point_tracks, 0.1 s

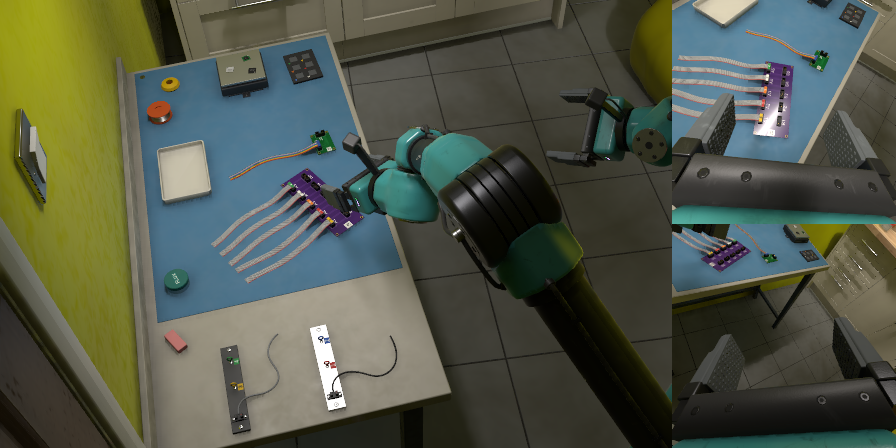R 383 -163 1385, -74 -12 66, 23 -97 7, 94. L 29 -78 1471, -51 -19 84, 77 -53 35, 94. Camera 1247, -8 -62 -78
0: (633.3, 129.1, 1.306)
1: (556.2, 158.4, 1.381)
2: (570.3, 93.0, 1.389)
10: (389.6, 189.2, 1.371)
11: (375.6, 162.8, 1.491)
12: (326.7, 195.6, 1.451)

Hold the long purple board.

0: (633.3, 129.0, 1.306)
1: (556.1, 158.3, 1.381)
2: (570.3, 93.0, 1.389)
10: (386.9, 190.9, 1.384)
11: (365.1, 170.4, 1.498)
12: (333.6, 191.6, 1.472)
